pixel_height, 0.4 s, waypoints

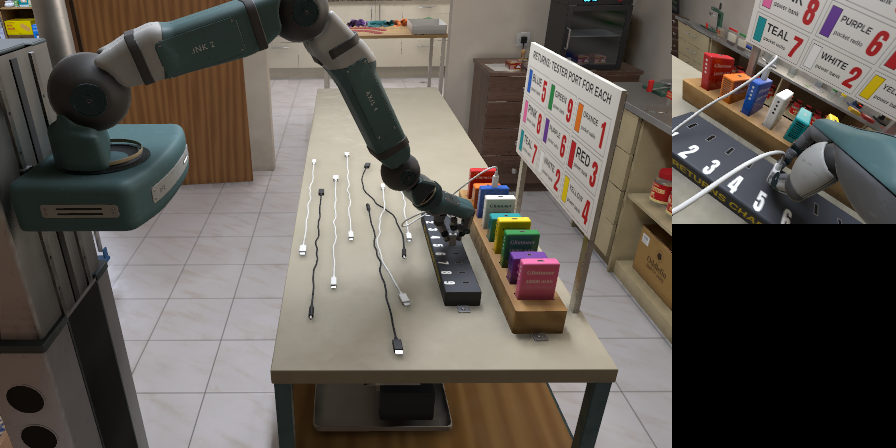R 249 580 1076, 9 96 28, 100 -9 1, 2, tips 16 35 124, 16 59 126, 7 45 62. Base. Camera 639, -1 45 89, 100 1 0

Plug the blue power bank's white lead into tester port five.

R451236058499500501498t500510497i501490497m500500501 B500500500
